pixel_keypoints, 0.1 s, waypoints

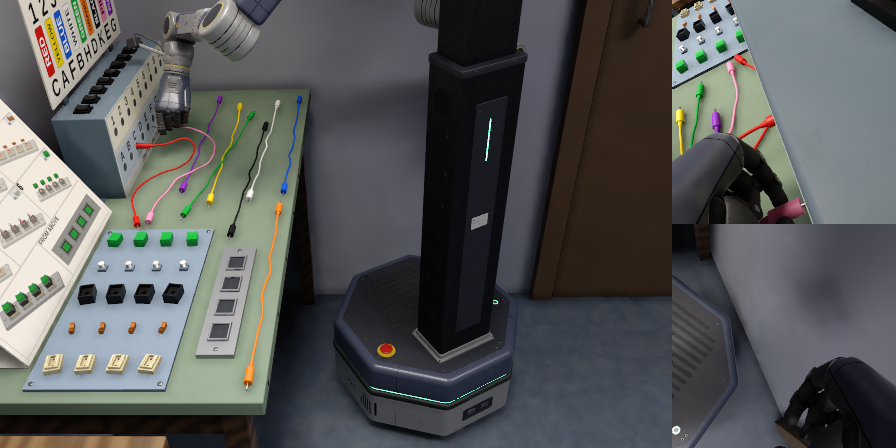R 418 -227 1723, 27 95 14, -39 -2 92, 9, tips 18 30 107, 18 65 108, 6 43 74, -10 40 66, -21 39 60. L -404 -221 1540, -19 71 68, -3 -69 72, 2, tips 17 -34 106, 18 -57 108, 7 -45 63, -10 -43 56, -22 -41 51. Base. Camera 1531, -4 -81 -58

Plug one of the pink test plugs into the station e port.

R645305500660370498651372502t500499500i500500500m500500499r500500500l500500500 L325295501326356498324362502t502492496i502508495m500500500r500500500l501501501 B500500500
